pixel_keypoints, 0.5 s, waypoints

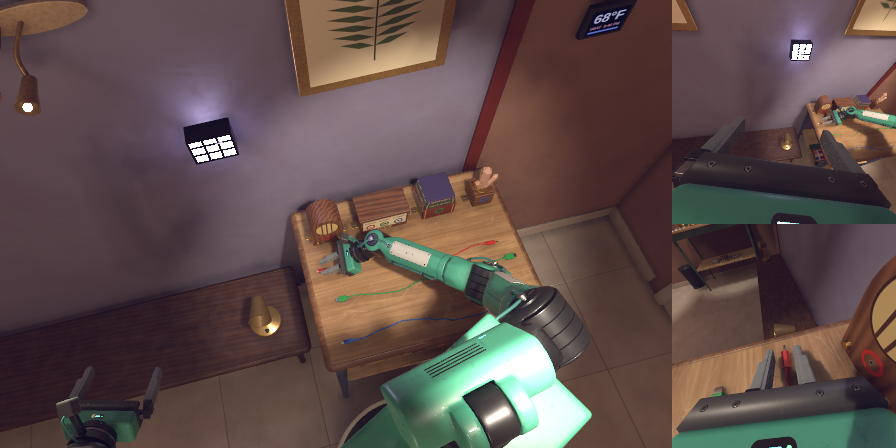R -36 137 1647, -80 38 47, -15 -88 46, 27. L -382 272 932, -1 -52 85, 100 2 3, 110. Base. Camera 2381, -5 -45 -89

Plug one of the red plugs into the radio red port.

R517545509489575509487554509 L263810500324725500251723500 B500500500
